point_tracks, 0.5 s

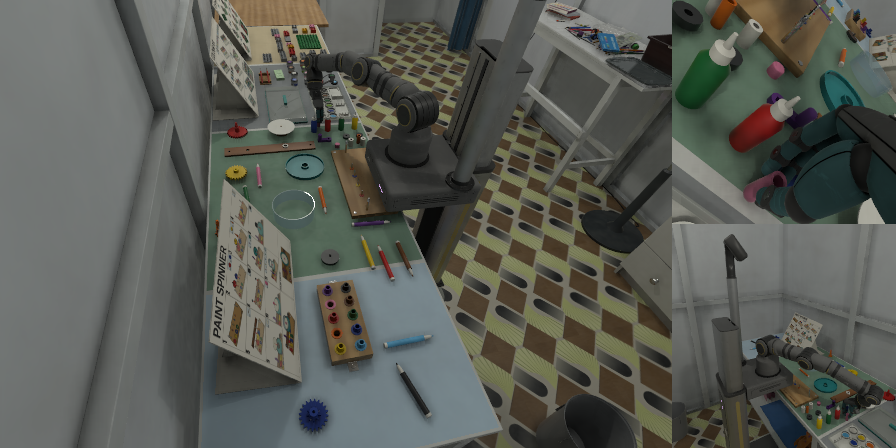R -71 -440 1501, -5 67 74, 13 74 -66, 9, tips 13 28 105, 20 48 106, 6 50 105. Base. Camera 858, 5 -67 -74
0: (318.3, 91.1, 1.411)
1: (317.7, 116.2, 1.510)
2: (318.4, 119.9, 1.491)
3: (0.013, 0.028, 0.105)
4: (0.020, 0.048, 0.106)
5: (0.006, 0.050, 0.105)
base: (0.000, 0.000, 0.000)

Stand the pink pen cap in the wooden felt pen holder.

0: (318.5, 86.6, 1.391)
1: (317.9, 112.9, 1.487)
2: (318.4, 115.5, 1.474)
3: (0.014, 0.036, 0.102)
4: (0.019, 0.044, 0.104)
5: (0.005, 0.045, 0.103)
